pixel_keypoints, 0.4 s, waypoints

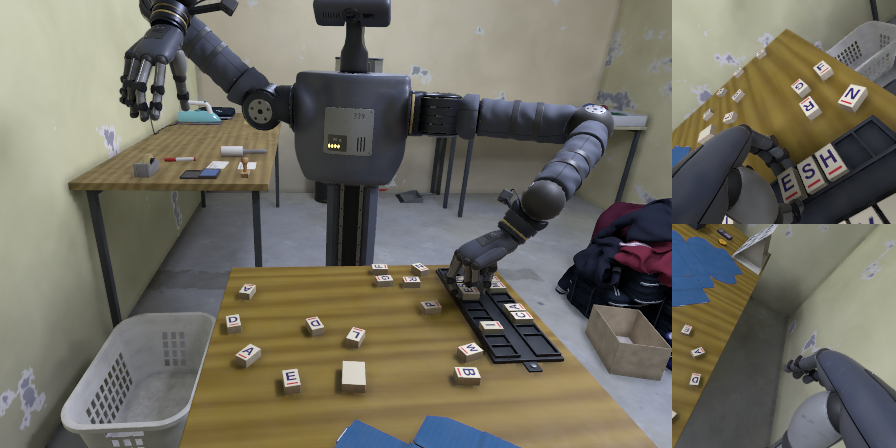R -287 -199 727, -3 93 38, -14 37 -92, 96, tips 15 -12 123, 21 106 124, 4 106 125, -13 107 122, -28 104 102. L 267 132 851, -3 93 37, 99 0 10, 31, tips 15 -22 124, 24 -68 125, 7 -68 125, -10 -42 58, -22 -41 53. Base. Camera 465, 3 -93 -38

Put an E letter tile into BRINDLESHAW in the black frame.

R325213500 L639519504639600503622601505t501493499i499503499m500503499r500501500l501501501 B500500500
